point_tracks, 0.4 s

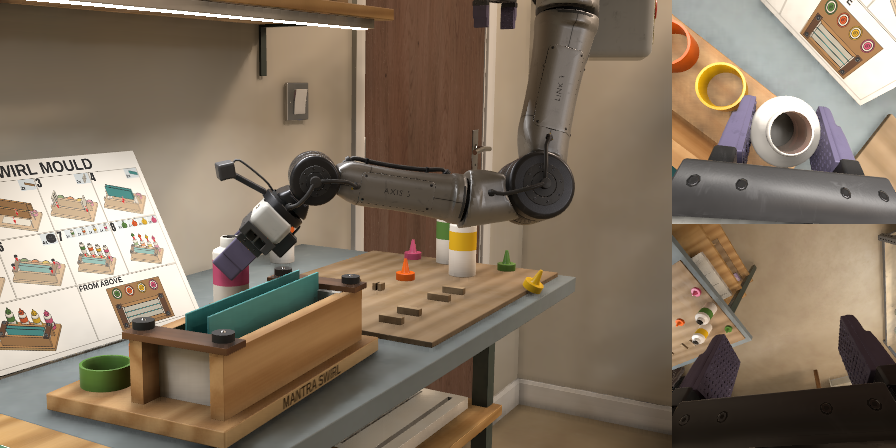R 380 -481 2143, 0 99 16, 73 -11 68, 94. L -155 54 1301, -71 70 7, -5 -16 99, 50. Base. Camera 388, 0 -99 -16
0: (495.3, -29.4, 2.124)
1: (479.1, 21.3, 2.105)
2: (507.9, 23.3, 2.182)
10: (286.5, 202.6, 1.292)
11: (229.7, 255.8, 1.335)
12: (226.6, 265.3, 1.266)
base: (0.000, 0.000, 0.000)

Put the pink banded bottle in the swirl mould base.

10: (286.0, 211.3, 1.294)
11: (230.1, 263.6, 1.345)
12: (226.3, 275.9, 1.260)
